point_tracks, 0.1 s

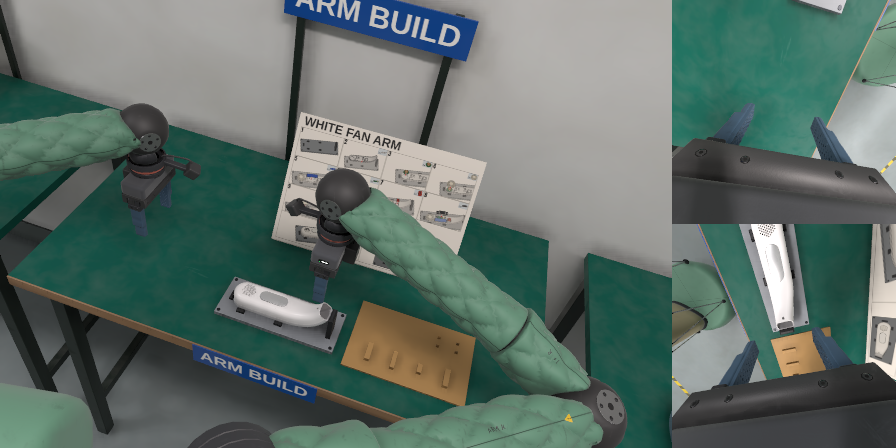R -17 102 1043, -14 71 69, 31 -63 71, 76. L -363 -17 1122, -13 71 69, -30 64 -71, 80. Base. Camera 964, 13 -71 -69
0: (334.5, 233.3, 0.960)
1: (317.0, 297.0, 1.009)
2: (333.8, 260.6, 1.077)
10: (146.8, 167.6, 1.039)
11: (139.2, 230.6, 1.087)
12: (165.9, 199.1, 1.158)
base: (0.000, 0.000, 0.000)

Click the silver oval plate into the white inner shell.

0: (341.6, 231.1, 0.950)
1: (323.7, 296.6, 0.997)
2: (340.8, 258.5, 1.068)
10: (146.6, 167.7, 1.039)
11: (139.0, 230.7, 1.087)
12: (165.7, 199.2, 1.157)
